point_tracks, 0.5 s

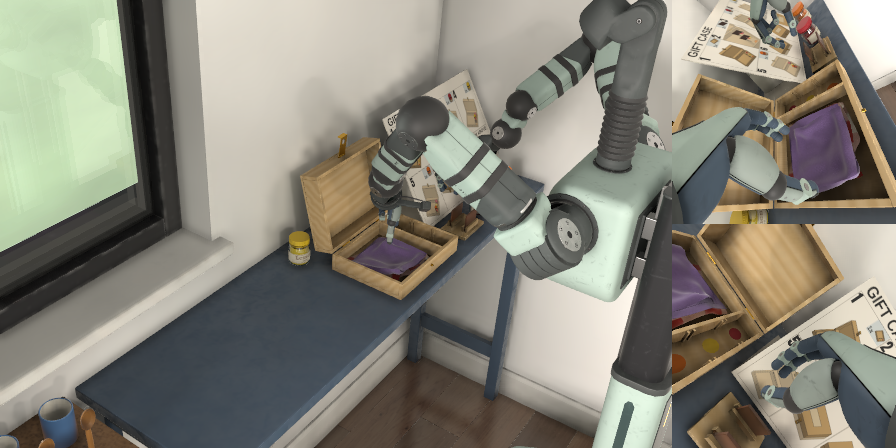R 276 -86 2000, -10 82 56, -89 -32 32, 20, tips 13 23 105, 20 56 106, 5 56 105, -9 34 56. L 123 13 1830, -2 85 53, -14 52 -84, 62, tips 12 -2 104, 20 -76 105, 5 -77 105, -9 -34 55. Base. Camera 1119, 2 -84 -54
0: (458.5, 143.6, 1.934)
1: (457.0, 189.8, 1.994)
2: (441.5, 184.7, 2.007)
3: (0.013, 0.023, 0.105)
4: (0.020, 0.056, 0.106)
5: (0.005, 0.056, 0.105)
6: (-0.009, 0.034, 0.056)
10: (393.6, 181.4, 1.767)
11: (388.9, 238.9, 1.795)
12: (392.1, 219.5, 1.864)
13: (0.012, -0.002, 0.104)
14: (0.020, -0.076, 0.105)
15: (0.005, -0.077, 0.105)
16: (-0.009, -0.034, 0.055)
base: (0.000, 0.000, 0.000)

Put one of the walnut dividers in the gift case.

0: (466.5, 146.7, 1.983)
1: (464.0, 192.1, 2.042)
2: (450.1, 185.7, 2.059)
3: (0.013, 0.023, 0.104)
10: (393.6, 181.4, 1.767)
11: (388.9, 238.9, 1.796)
12: (392.1, 219.5, 1.865)
13: (0.012, -0.003, 0.104)
14: (0.020, -0.075, 0.105)
